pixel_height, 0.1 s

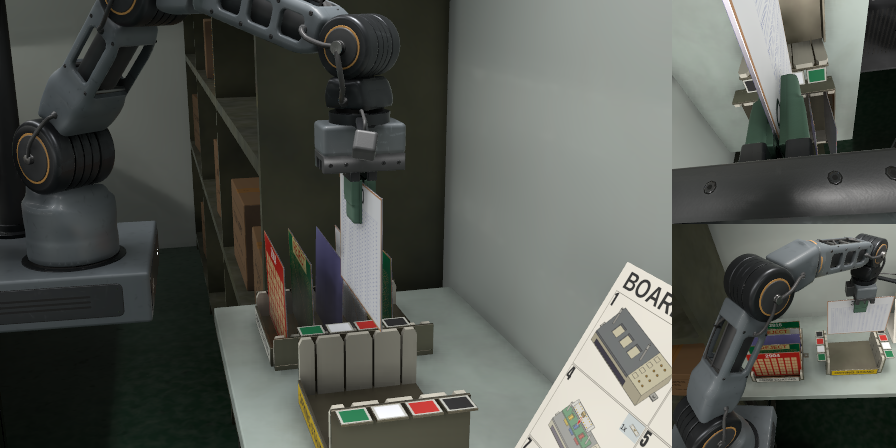R 25 242 931, 0 100 -1, -98 0 -21, 1. Base. Camera 531, 0 27 96, 100 1 0

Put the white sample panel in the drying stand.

R361231261497500499499 B500500500
